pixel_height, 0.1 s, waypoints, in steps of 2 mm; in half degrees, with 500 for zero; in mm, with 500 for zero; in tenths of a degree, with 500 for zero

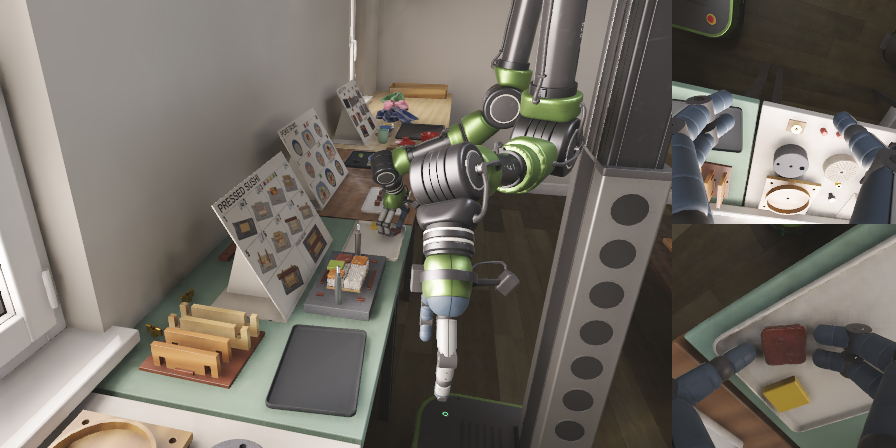R 179 632 1342, 0 100 0, -61 0 -79, 46, tips 0 -32 129, 12 32 130, -12 31 130. L 134 416 503, 0 100 0, -9 0 -100, 92, tips 0 55 145, 12 -54 147, -12 -54 146. Base. Camera 1428, 0 41 91, 100 0 0

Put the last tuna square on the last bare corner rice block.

R393232398500500500501t500499500i500500500m500500500 L437356506500501499501t500500500i500500500m500500500 B500499500
